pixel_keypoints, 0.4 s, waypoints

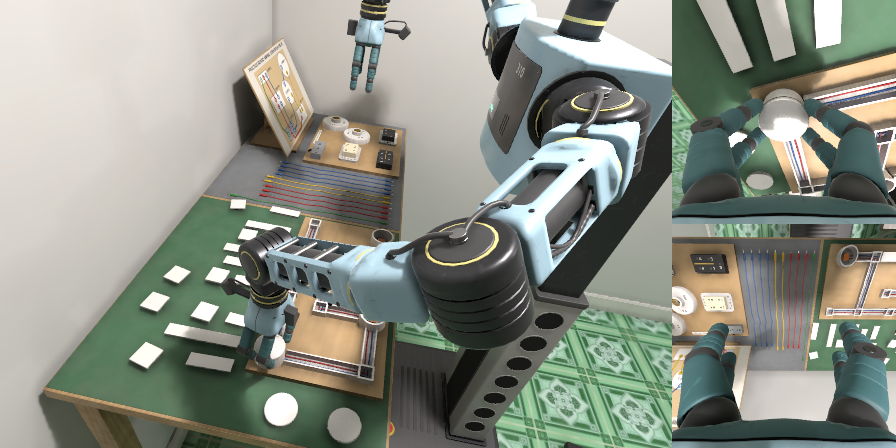R 69 -363 957, -10 78 61, -15 60 -79, 112, tips 19 -66 131, 19 66 131, -19 66 131, -19 -66 131. L -119 218 697, -10 78 62, 41 -53 74, 41, tips 19 28 130, 19 -29 130, -19 -29 130, -19 29 131. Base. Camera 658, 10 -78 -62

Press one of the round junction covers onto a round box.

R534201500 L433603482441654481425687488t500496500i500508499m500508499r500492499 B500500500
